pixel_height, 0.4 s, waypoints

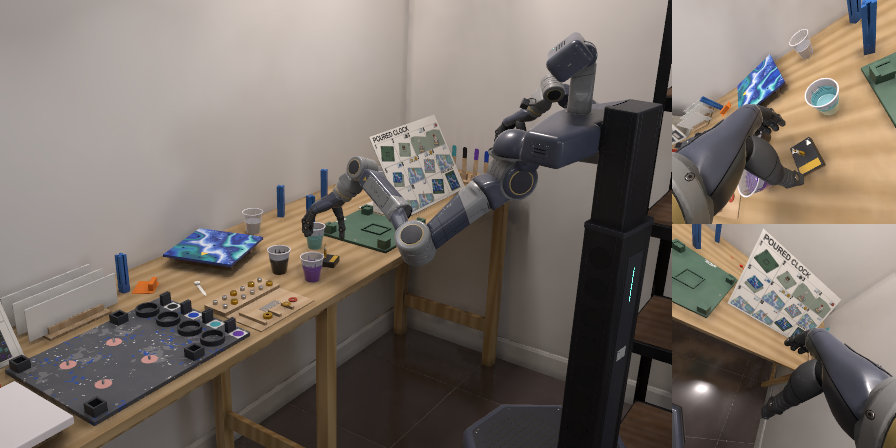R 567 669 2391, -1 100 0, -69 0 72, 96, tips 15 -12 123, 21 106 124, 4 106 125, -13 107 122, -28 104 102. L -29 837 2075, 0 100 -1, 95 0 -32, 81, tips 15 1 125, 21 -95 125, 4 -95 125, -12 -96 122, -28 -97 106. Base. Camera 934, 0 36 93, 100 0 0

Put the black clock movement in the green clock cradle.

R519146261500500499500t500500500 L325233091500500500499t500501499i500500500m500499500r500500500 B500500500
